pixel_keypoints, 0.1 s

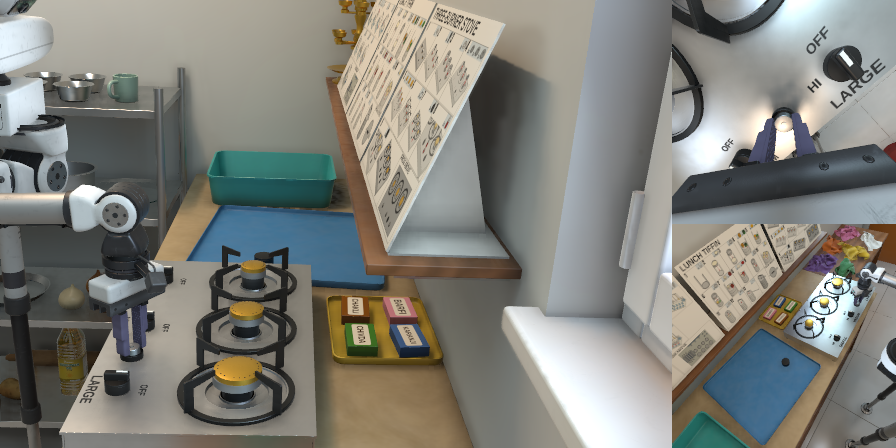R -321 187 1163, -3 94 33, -54 26 -80, 23. Base. Camera 667, 5 -94 -33

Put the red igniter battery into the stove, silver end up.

R292573499315662513275693487
